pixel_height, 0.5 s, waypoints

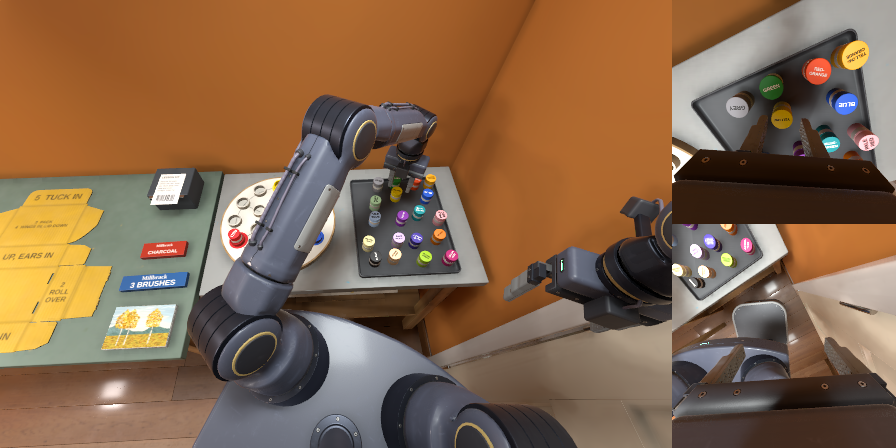R 320 416 113, 0 100 0, 93 0 -38, 110. L 191 658 546, 0 100 0, 91 -1 -42, 44. Base. Head 22 58. Camera 729, 0 85 53, 100 0 0

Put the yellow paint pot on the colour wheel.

R553307313500500500500 L396190045 B500500500 E500500
